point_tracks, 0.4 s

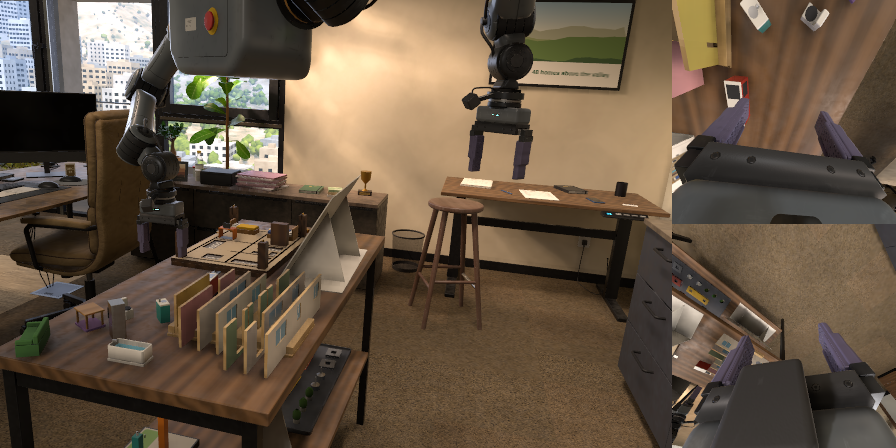R 324 -111 1058, -5 97 25, 63 23 -74, 94. L -432 63 1308, -5 97 25, -97 -10 21, 94. Base. Camera 544, 5 -97 -25
0: (502.8, 107.6, 1.028)
1: (471.7, 164.2, 1.100)
2: (520.0, 172.6, 1.015)
10: (160.8, 201.4, 1.279)
11: (142.1, 245.7, 1.320)
12: (183.1, 250.9, 1.296)
base: (0.000, 0.000, 0.000)

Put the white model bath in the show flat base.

0: (502.8, 107.6, 1.027)
1: (471.8, 164.2, 1.100)
2: (520.0, 172.6, 1.015)
10: (150.2, 212.5, 1.178)
11: (130.1, 260.0, 1.220)
12: (174.6, 265.9, 1.197)
